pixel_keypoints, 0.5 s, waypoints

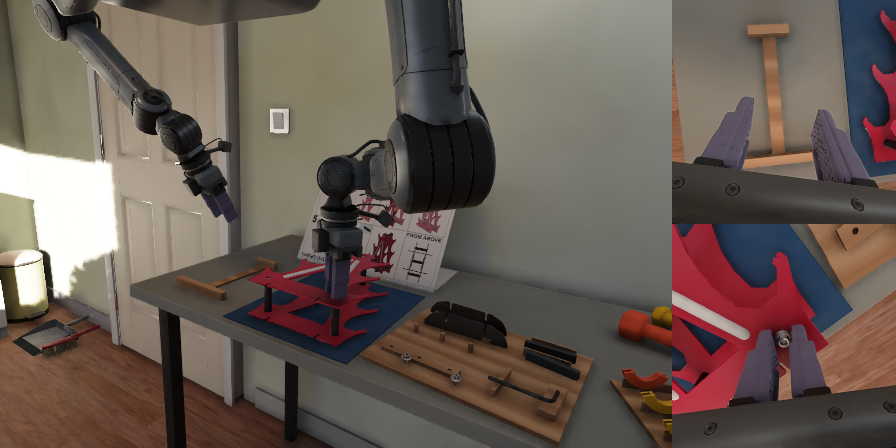R 1 119 789, -4 97 24, 43 23 -87, 16. L -268 -26 1026, 31 80 51, 67 20 -72, 53. Base. Camera 400, 4 -97 -24

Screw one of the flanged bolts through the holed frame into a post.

R502501500499592493500598508 L364418500
